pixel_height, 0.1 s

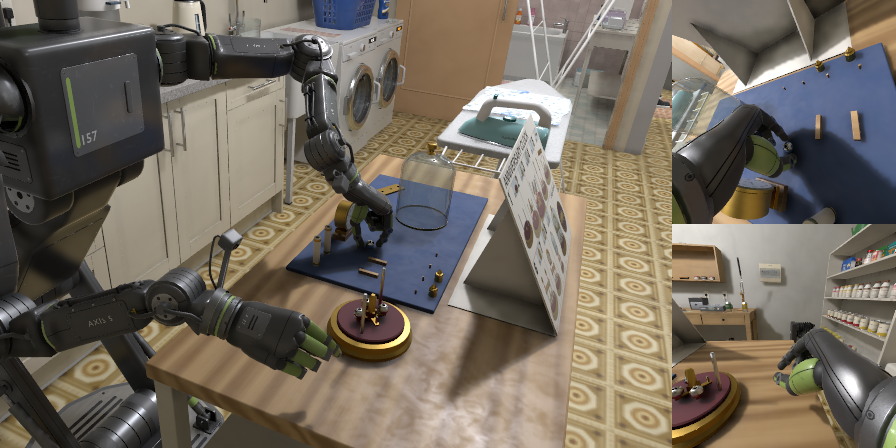R 21 519 592, 73 64 22, 60 -46 -66, 0, tips 15 37 124, 16 57 126, 6 44 75, -10 40 66, -21 39 59. L 107 571 994, 0 100 0, -99 0 -13, 13, tips 15 -27 125, 15 -66 125, 6 -43 74, -10 -40 66, -21 -39 60. Base. Camera 596, 3 47 88, 100 -6 0

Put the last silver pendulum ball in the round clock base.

R328349077500500500501t500500500i500500500m500500500r500501500l500500500 L370241025500500500493t500494500i500504500m500500500r500500500l500500500 B500500500
